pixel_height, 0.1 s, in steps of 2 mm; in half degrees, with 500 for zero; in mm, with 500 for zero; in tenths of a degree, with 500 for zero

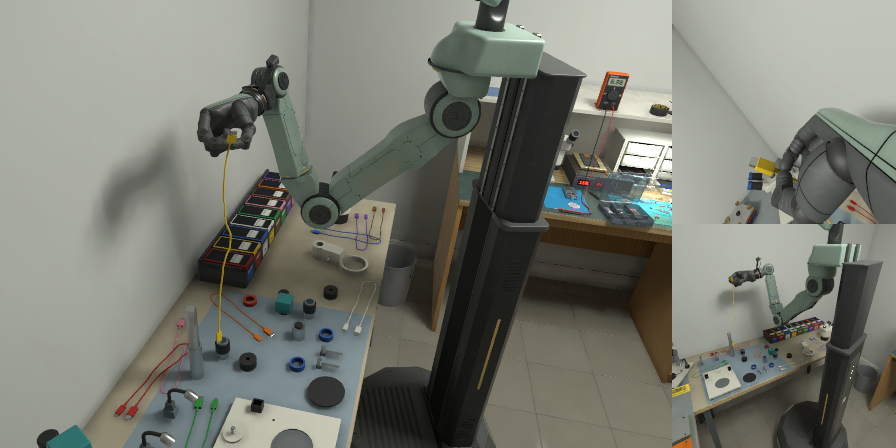R -184 397 915, 27 37 -89, -96 -1 -29, 0, tips 22 46 129, 25 63 131, 8 53 80, -13 50 71. Base. Camera 1745, 3 52 86, 100 -6 0

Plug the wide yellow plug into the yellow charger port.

R238136674498510498500t501504498i501496498m500500500r500500501 B500500500
